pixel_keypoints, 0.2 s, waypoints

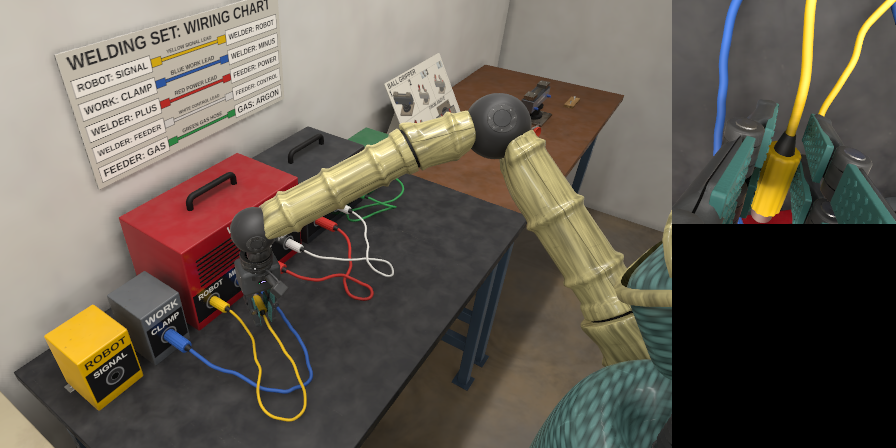R -160 187 1119, -2 76 65, -90 26 -35, 21. Base. Camera 932, 0 -80 -60

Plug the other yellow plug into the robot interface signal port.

R402589469410646468402651473 B500500500
